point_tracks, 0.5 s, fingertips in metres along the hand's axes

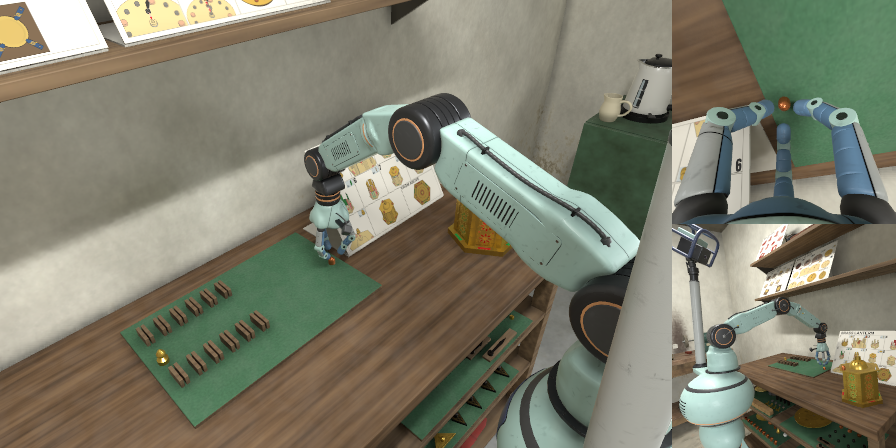R -11 65 1184, 5 82 57, -100 2 6, 27, tips 0 -22 146, 19 11 147, -19 10 146. Base. Camera 1587, -5 -82 -57
0: (327.9, 209.2, 1.116)
1: (339.9, 248.5, 1.183)
2: (321.5, 248.8, 1.186)
3 thumb: (0.000, -0.022, 0.146)
4 index: (0.019, 0.011, 0.147)
5 middle: (-0.019, 0.010, 0.146)
base: (0.000, 0.000, 0.000)

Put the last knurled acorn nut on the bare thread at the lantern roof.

0: (327.8, 211.3, 1.119)
1: (339.8, 250.3, 1.186)
2: (321.4, 250.5, 1.189)
4 index: (0.019, 0.011, 0.146)
5 middle: (-0.018, 0.010, 0.146)
